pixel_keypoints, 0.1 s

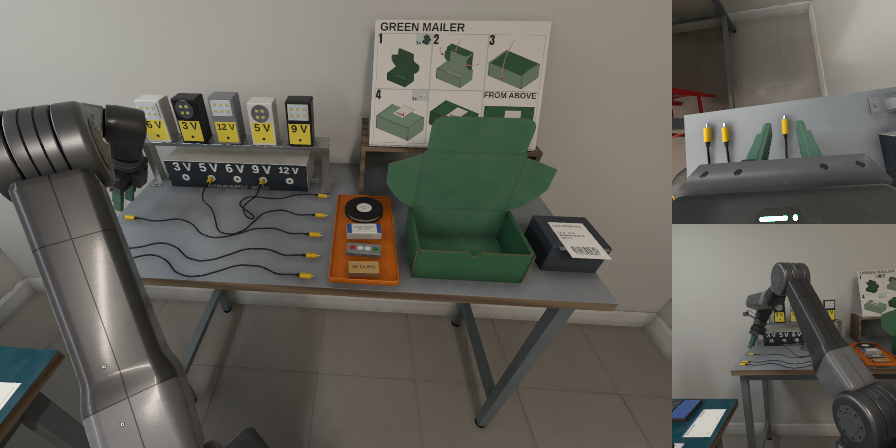R -541 -58 830, -42 68 60, 12 -62 78, 34. Base. Head -47 39. Camera 536, 0 -78 -63

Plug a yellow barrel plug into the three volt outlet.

R291414506283478506296460506 B500500500
